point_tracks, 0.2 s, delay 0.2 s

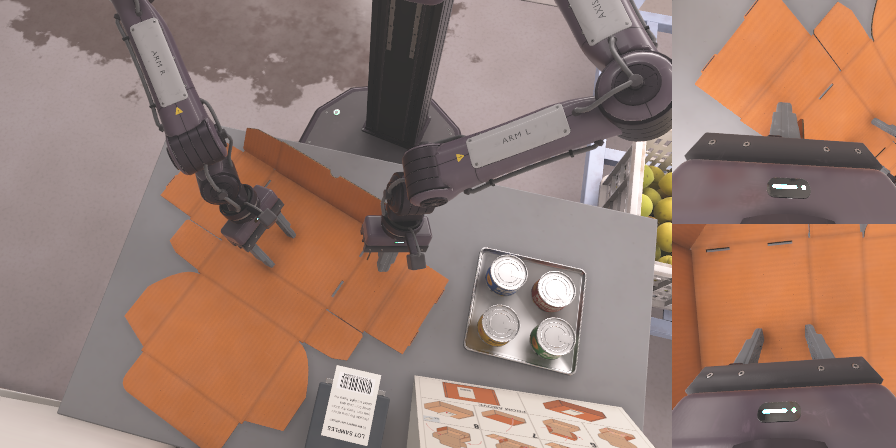R -110 43 1167, 42 56 71, -55 78 -29, 60. L 87 73 1120, -15 58 80, -98 -1 -19, 0. Base. Camera 1119, -2 -36 -93
0: (244.5, 209.1, 1.081)
1: (289.4, 229.3, 1.179)
2: (265.1, 262.3, 1.155)
10: (398.3, 224.9, 1.024)
11: (377.4, 263.0, 1.118)
12: (388.0, 262.9, 1.122)
base: (0.000, 0.000, 0.000)

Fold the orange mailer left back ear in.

0: (246.8, 210.4, 1.095)
1: (290.6, 229.8, 1.193)
2: (266.6, 262.6, 1.169)
10: (390.8, 262.8, 1.011)
11: (370.2, 297.7, 1.106)
12: (381.0, 300.1, 1.106)
